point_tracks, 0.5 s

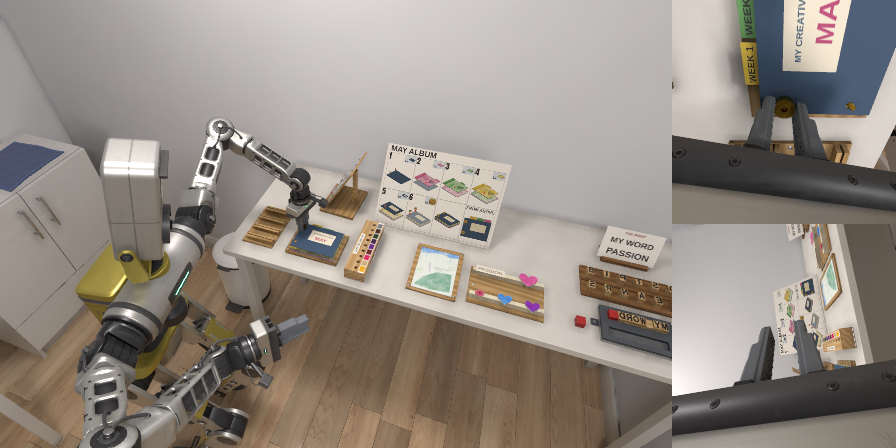R -78 240 964, 86 -31 39, 2 80 60, 23. L -119 4 1460, 1 71 71, -55 60 -59, 20. Base. Camera 1079, -2 -71 -70
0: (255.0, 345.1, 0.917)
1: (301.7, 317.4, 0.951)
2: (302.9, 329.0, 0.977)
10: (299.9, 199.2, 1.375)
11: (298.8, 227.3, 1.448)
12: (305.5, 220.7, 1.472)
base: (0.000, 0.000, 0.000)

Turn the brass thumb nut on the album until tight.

0: (255.2, 345.1, 0.917)
1: (301.9, 317.5, 0.951)
2: (303.1, 329.1, 0.977)
10: (300.5, 199.4, 1.375)
11: (300.3, 224.0, 1.461)
12: (305.6, 224.7, 1.458)
